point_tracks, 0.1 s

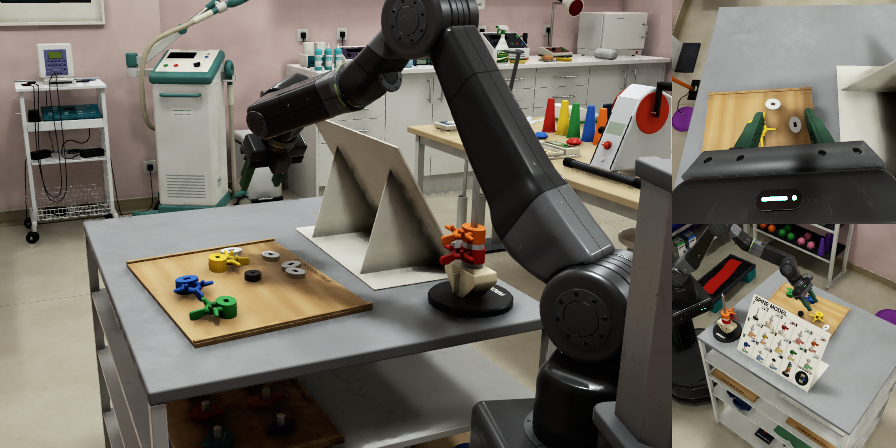R -146 -83 1506, -32 59 74, 86 -14 49, 58. Base. Camera 528, 0 -96 -29
0: (276.3, 139.1, 1.417)
1: (241.3, 182.6, 1.487)
2: (277.8, 178.0, 1.525)
base: (0.000, 0.000, 0.000)

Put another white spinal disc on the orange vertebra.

0: (255.9, 158.1, 1.447)
1: (225.7, 198.7, 1.525)
2: (263.2, 194.5, 1.556)
